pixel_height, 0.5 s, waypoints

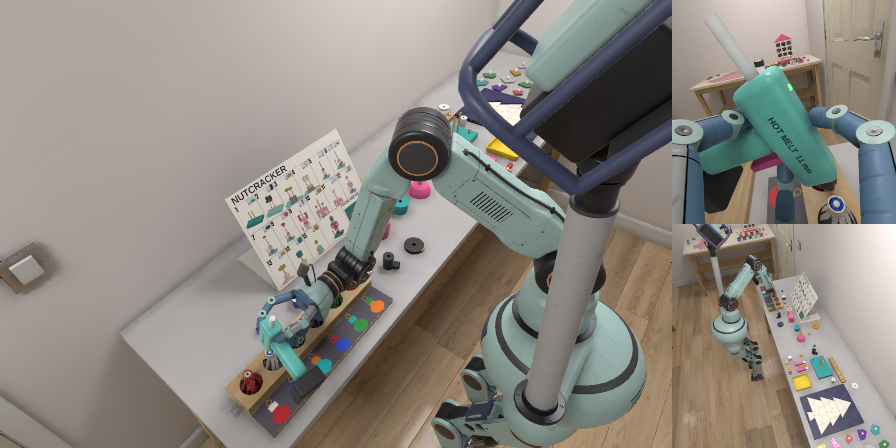R -174 767 467, -68 3 -73, -54 66 52, 59, tips 0 -38 146, 30 17 146, -33 21 146. Base. Camera 970, -4 70 71, 100 6 0

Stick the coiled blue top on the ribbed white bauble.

R275338187499500500485t500506499i493495498m505495499 B500500500
